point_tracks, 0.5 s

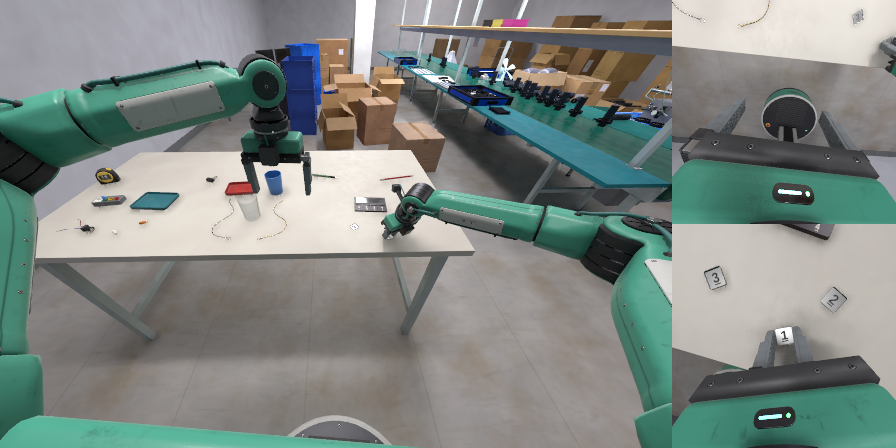R 188 34 784, -16 48 86, 89 -30 34, 25. L -124 -82 512, 0 75 67, 100 4 -5, 110. Camera 564, 0 -75 -67
0: (403.3, 215.3, 0.681)
1: (383.4, 234.8, 0.777)
2: (393.9, 230.7, 0.792)
10: (270.8, 134.0, 0.432)
11: (309.1, 188.0, 0.509)
12: (252.9, 186.1, 0.515)

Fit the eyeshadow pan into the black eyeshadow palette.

0: (394.0, 202.0, 0.692)
1: (376.5, 222.0, 0.791)
2: (387.3, 219.3, 0.802)
